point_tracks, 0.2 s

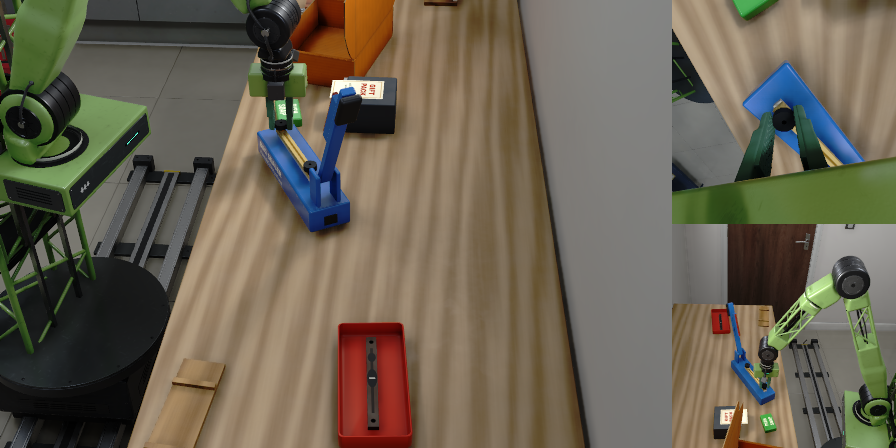R -112 -196 1871, 2 78 63, 100 2 -6, 25. Base. Camera 1088, -2 -78 -62
0: (276.8, 76.0, 1.796)
1: (269.6, 127.2, 1.873)
2: (291.4, 127.5, 1.870)
base: (0.000, 0.000, 0.000)

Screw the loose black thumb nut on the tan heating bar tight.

0: (277.0, 76.0, 1.796)
1: (272.7, 125.5, 1.877)
2: (288.2, 129.1, 1.866)
